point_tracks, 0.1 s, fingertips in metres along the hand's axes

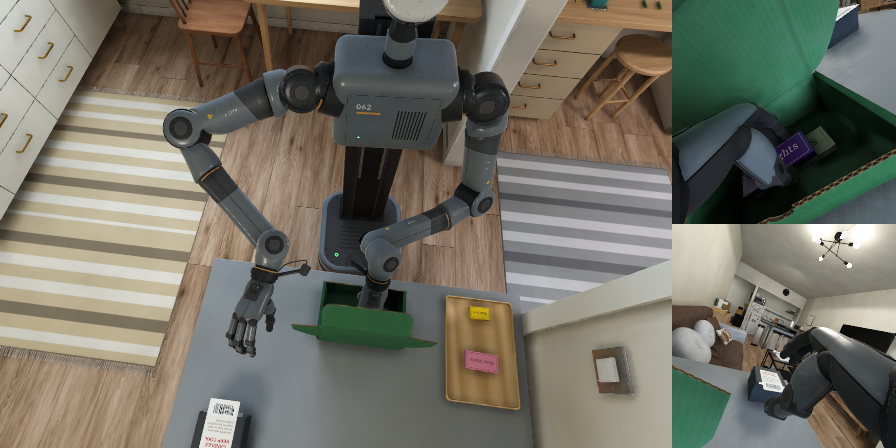R -181 268 827, -2 90 44, -42 40 -82, 65, tips 17 6 123, 27 88 125, 6 88 125, -16 88 121. L 69 261 1016, -12 45 88, 12 -88 46, 40, tips 16 -17 124, 26 -74 125, 6 -73 124, -15 -71 122. Base. Camera 1073, 1 -41 -91
0: (253.9, 295.8, 0.774)
1: (268.6, 325.3, 0.862)
2: (247.0, 349.3, 0.792)
3 thumb: (0.017, 0.006, 0.123)
4 index: (0.027, 0.088, 0.125)
5 middle: (0.006, 0.088, 0.125)
6 ring: (-0.016, 0.088, 0.121)
10: (367.5, 303.0, 0.910)
11: (359.9, 303.0, 1.030)
12: (358.1, 323.8, 1.002)
13 thumb: (0.016, -0.017, 0.124)
14 index: (0.026, -0.074, 0.125)
15 middle: (0.006, -0.073, 0.124)
16 ring: (-0.015, -0.071, 0.122)
base: (0.000, 0.000, 0.000)

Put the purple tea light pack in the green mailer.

0: (253.9, 295.8, 0.774)
1: (268.6, 325.4, 0.862)
2: (247.1, 349.2, 0.793)
10: (367.5, 303.0, 0.910)
11: (360.0, 302.6, 1.030)
12: (358.1, 324.2, 1.001)
13 thumb: (0.016, -0.015, 0.124)
14 index: (0.026, -0.076, 0.125)
15 middle: (0.006, -0.075, 0.124)
16 ring: (-0.015, -0.073, 0.122)
